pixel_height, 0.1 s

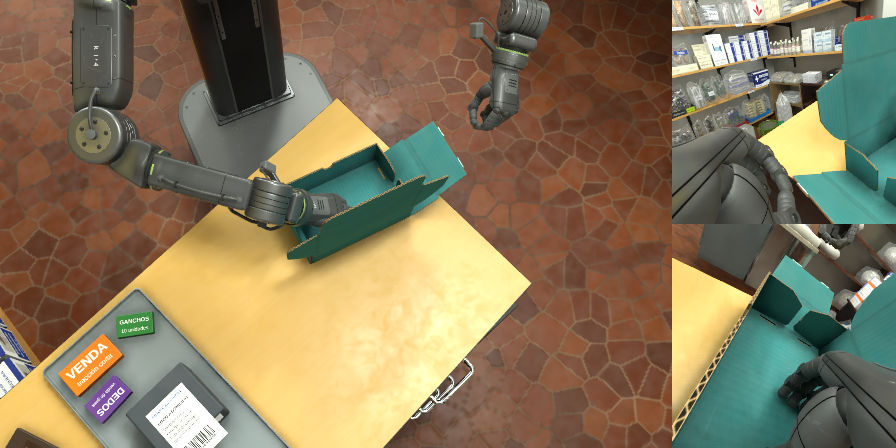R -9 1169 455, -1 100 6, 98 -1 20, 47, tips 12 9 105, 17 70 105, 3 69 105, -11 70 102, -23 72 91. L 262 1058 595, -50 83 -25, -26 13 96, 0, tips 14 -33 90, 17 -42 92, 6 -37 58, -8 -35 51, -18 -34 46. Base. Camera 1184, 1 94 35, 100 -1 0

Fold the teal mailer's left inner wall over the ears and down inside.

R323217005501500502506t502500500i501500500m498511503r500500500l500499500 L471123125500500500518t497521514i498472515m498494528r500502521l502504511 B500500500
